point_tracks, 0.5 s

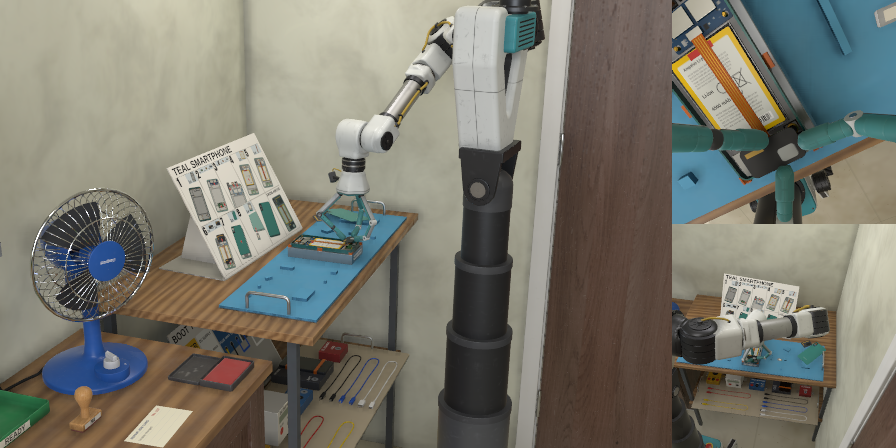R 39 60 2248, -3 96 27, 98 -2 17, 26, tips 0 -20 167, 17 9 167, -16 10 167. Base. Camera 809, 1 -95 -32
0: (351.4, 201.0, 2.215)
1: (341.2, 246.5, 2.244)
2: (358.8, 246.0, 2.252)
3: (0.000, -0.020, 0.167)
4: (0.017, 0.009, 0.167)
5: (-0.016, 0.010, 0.167)
base: (0.000, 0.000, 0.000)

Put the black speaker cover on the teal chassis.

0: (353.6, 204.1, 2.213)
1: (345.1, 248.3, 2.251)
2: (356.9, 247.9, 2.258)
3: (0.000, -0.017, 0.166)
4: (0.013, 0.008, 0.165)
5: (-0.012, 0.007, 0.165)
